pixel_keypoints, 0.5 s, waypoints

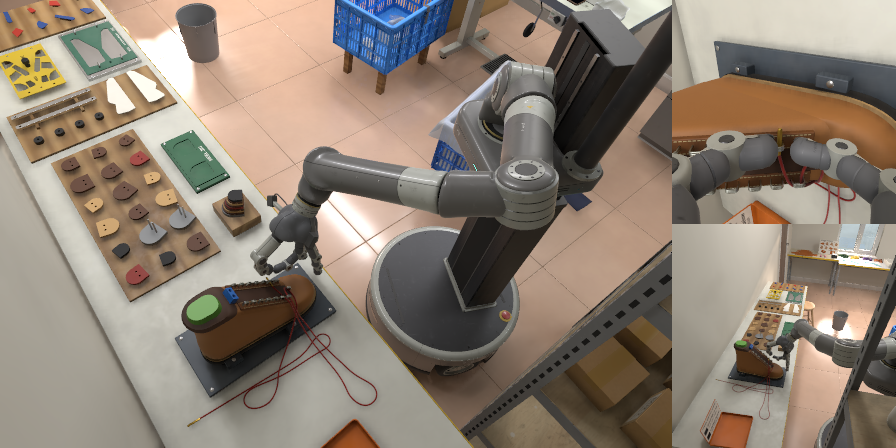R -148 110 1126, -45 80 40, 64 -3 77, 9, tips 0 -17 158, 30 124 157, 0 15 160, -30 124 157. Base. Camera 1128, 5 -57 -82

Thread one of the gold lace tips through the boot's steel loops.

R450518508426581506435579506t500500500i500500500m500500500r500500500 B500500500
